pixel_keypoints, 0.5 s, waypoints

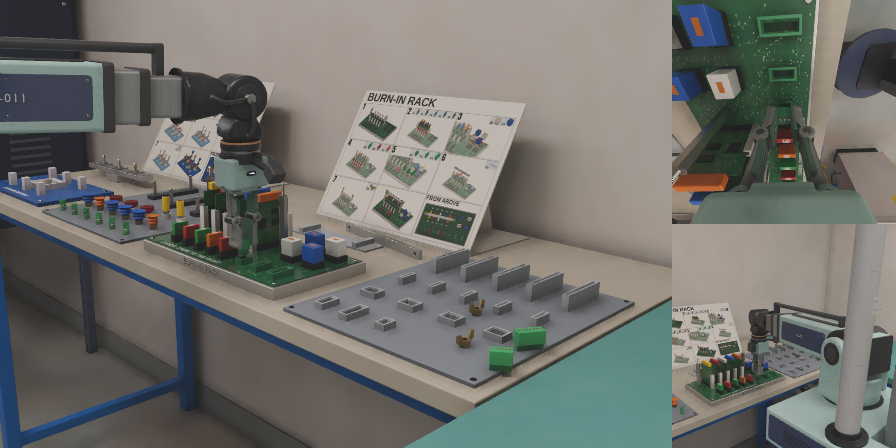R -151 22 1242, 0 97 25, -73 17 -66, 16. Base. Camera 390, 0 -97 -25

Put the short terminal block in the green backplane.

R406427502413532499403536507 B500500500
